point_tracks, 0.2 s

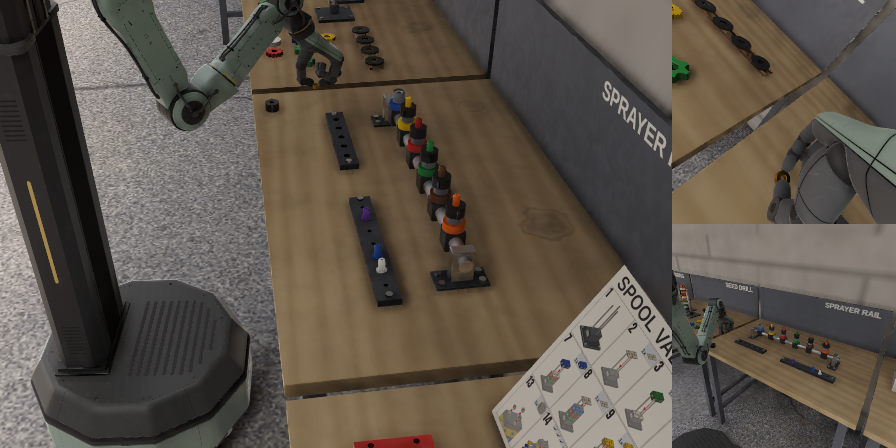R -49 -352 1948, -15 84 52, 91 -8 40, 5, tips 22 37 129, 24 71 130, 8 52 78, -13 50 70. Base. Camera 1685, -1 -82 -58
0: (322.6, 41.5, 1.886)
1: (311.5, 86.5, 1.943)
2: (320.5, 86.3, 1.953)
3: (0.022, 0.037, 0.129)
4: (0.024, 0.071, 0.130)
5: (0.008, 0.052, 0.078)
6: (-0.013, 0.050, 0.070)
base: (0.000, 0.000, 0.000)

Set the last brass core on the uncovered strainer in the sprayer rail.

0: (331.7, 28.7, 1.847)
1: (320.8, 74.9, 1.906)
2: (328.2, 75.0, 1.913)
3: (0.023, 0.041, 0.127)
4: (0.025, 0.066, 0.128)
5: (0.008, 0.053, 0.077)
6: (-0.013, 0.050, 0.069)
